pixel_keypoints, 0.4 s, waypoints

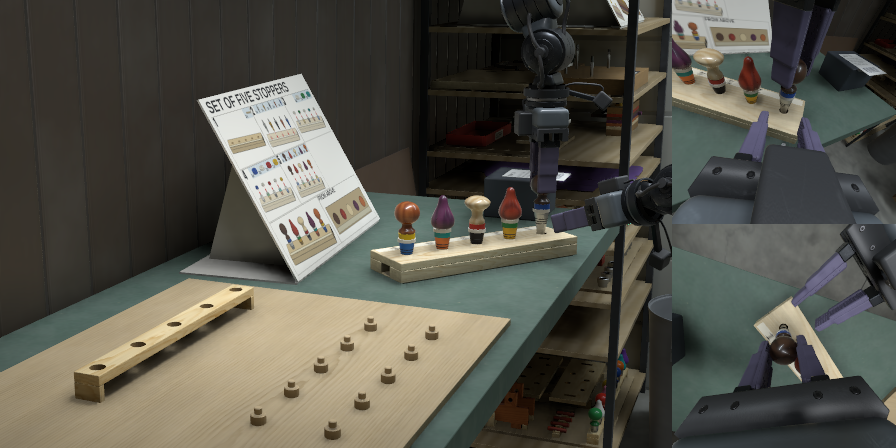R 330 -66 1655, 1 97 23, 7 23 -97, 36. L 368 -6 1620, -57 18 80, 79 -15 60, 43. Base. Camera 439, -1 -97 -23

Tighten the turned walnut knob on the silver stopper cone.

R707342502700447505710459499 L794471500 B500500500
